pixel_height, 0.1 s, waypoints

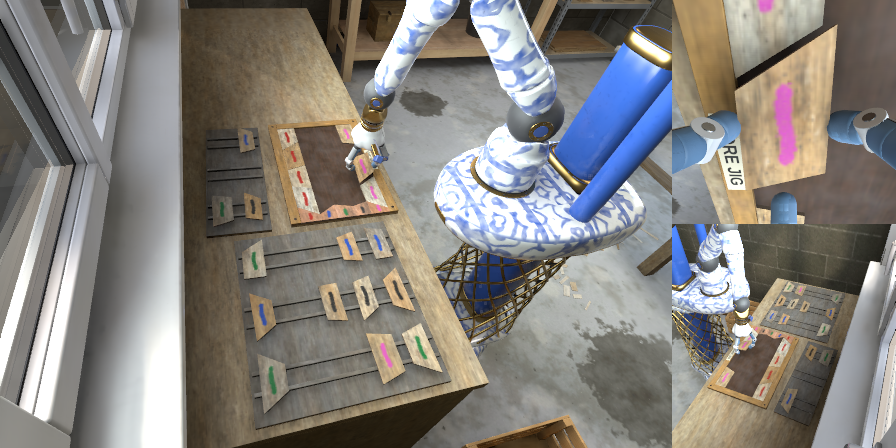R 147 742 891, -2 98 20, -96 -7 27, 62, tips 0 -38 146, 32 19 146, -37 21 146. Base. Camera 781, 7 76 65, 100 -10 0

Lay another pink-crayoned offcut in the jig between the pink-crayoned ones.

R361159038504500500497t500502499i497497500m500501500 B500501500
